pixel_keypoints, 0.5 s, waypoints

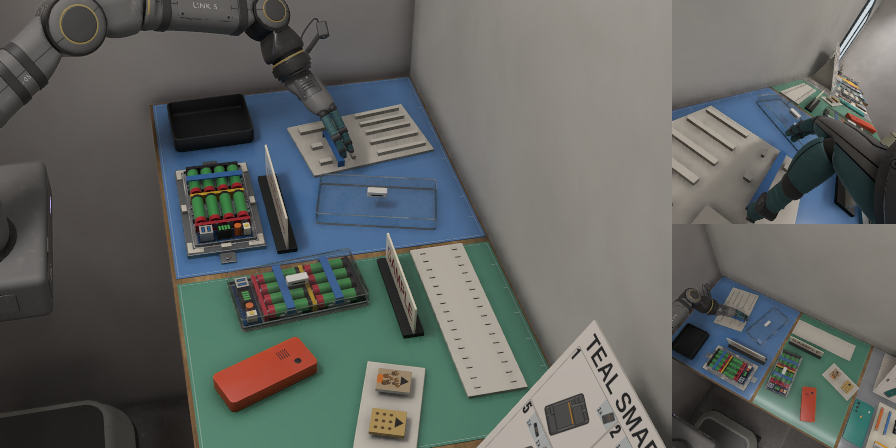R -1 -149 1690, 33 67 67, 36 57 -74, 81, tips 13 -14 101, 17 92 102, 4 93 103. Base. Camera 1043, 1 -75 -66

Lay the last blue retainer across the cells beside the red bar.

R474300510488359509511406510t500500500i500500500m500500500 B500500500
